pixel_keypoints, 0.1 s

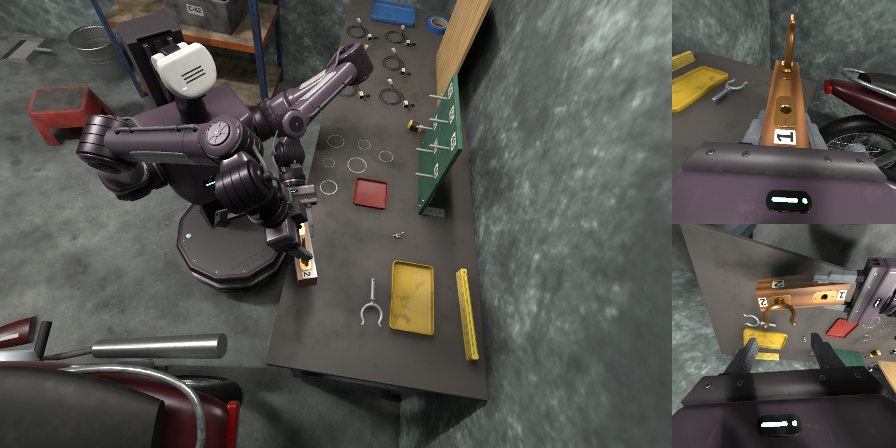R -68 26 658, 33 39 86, -19 -87 46, 76. L -92 26 818, 15 98 -10, -98 13 -17, 45. Camera 836, 9 -49 -87

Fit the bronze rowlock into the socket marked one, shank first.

L456444498451514497473510495
